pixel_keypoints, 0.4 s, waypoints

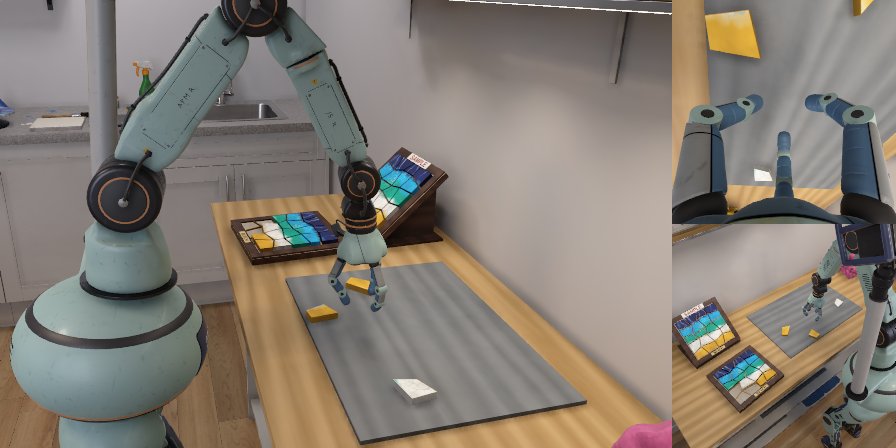R 56 144 1236, 6 91 40, 100 -7 1, 55, tips 0 -35 146, 31 18 146, -30 18 147. Base. Camera 654, 1 -93 -36

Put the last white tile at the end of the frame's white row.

R564580376542671379582671376t500499500i499500500m500500500 B500500500
